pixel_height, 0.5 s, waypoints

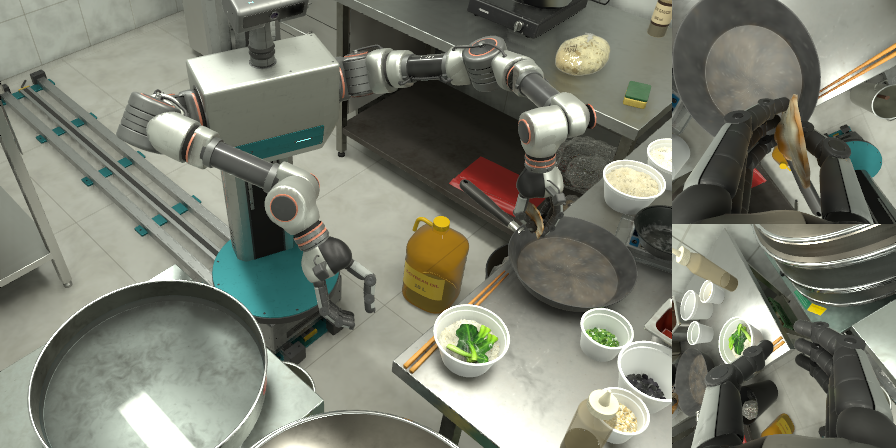R 41 953 760, 51 73 -46, -86 43 -27, 24, tips 0 -22 145, 23 20 147, 0 20 147, -23 20 147. L 435 999 1033, 14 98 -15, -98 12 -15, 3, tips 0 10 145, 23 -2 146, 0 -11 148, -23 -4 146. Base. Camera 1139, 0 69 72, 100 0 0

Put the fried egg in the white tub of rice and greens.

R357310186500500500501t500500500i500500500m500500500r500500500 L521240140500510500497t500495498i500501500m500506498r500501500 B500501546
